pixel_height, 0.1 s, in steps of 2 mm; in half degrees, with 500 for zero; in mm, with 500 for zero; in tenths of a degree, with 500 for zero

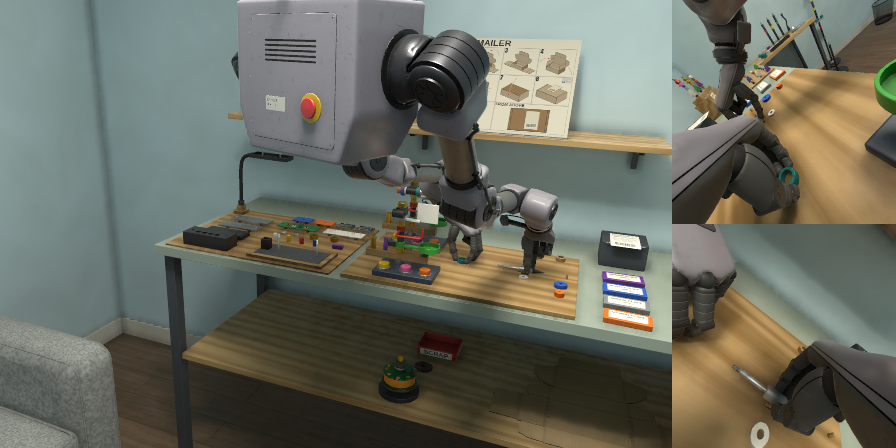R 526 566 1439, 0 100 0, 39 0 92, 12, tips 15 34 124, 22 61 125, 5 60 125, -11 40 59, -27 38 54. L 366 570 1507, 0 100 0, -84 0 55, 19, tips 15 -27 124, 22 -62 125, 5 -61 125, -12 -43 56, -28 -40 51. Base. Camera 1377, 1 30 95, 100 -2 0

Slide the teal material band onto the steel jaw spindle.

R530267405500500500488t501511497i499496499m500495498r500501498l500501498 L462257403500500500485t501488497i500505499m500508497r500500500l500500500 B500500500
